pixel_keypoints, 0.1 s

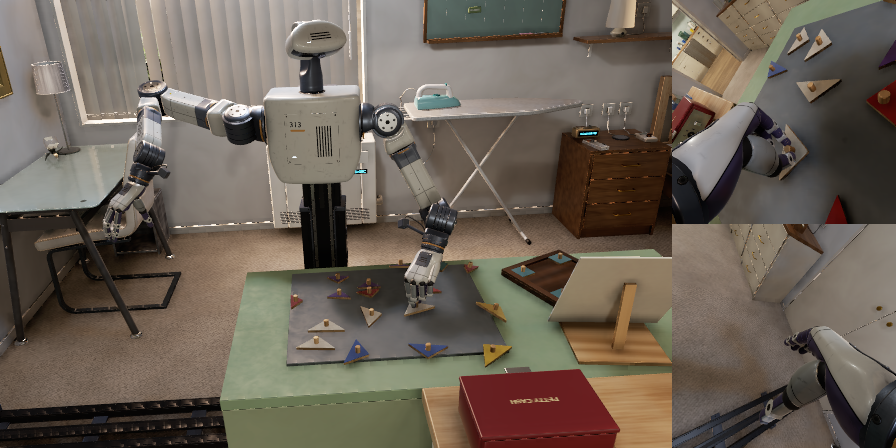R -589 19 1609, 4 91 42, -67 33 -66, 96, tips 15 -12 123, 21 106 124, 4 106 125, -13 107 122, -28 104 102. L 208 200 1449, 5 91 42, 57 -36 73, 2, tips 15 -33 125, 16 -57 126, 6 -43 71, -10 -41 63, -21 -39 57. Base. Camera 1684, -4 -91 -42

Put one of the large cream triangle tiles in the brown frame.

R288451500 L584538495584597493582601497t500496500i500504499m500500500r500500500l500500500 B500500500
